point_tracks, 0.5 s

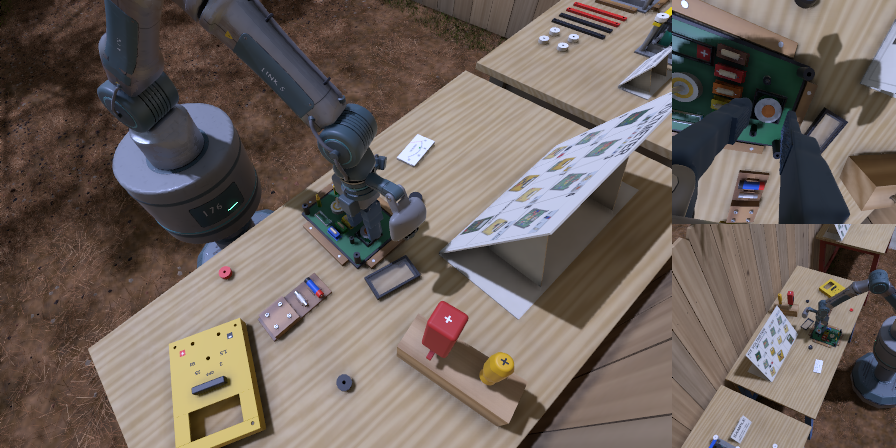R 77 15 750, 24 61 75, 64 49 -60, 41. Base. Camera 697, -13 -53 -84
0: (361.6, 190.9, 0.659)
1: (362.1, 222.9, 0.768)
2: (382.4, 237.4, 0.732)
base: (0.000, 0.000, 0.000)

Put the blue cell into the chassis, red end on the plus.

0: (346.7, 204.5, 0.626)
1: (349.1, 234.4, 0.736)
2: (378.2, 233.8, 0.716)
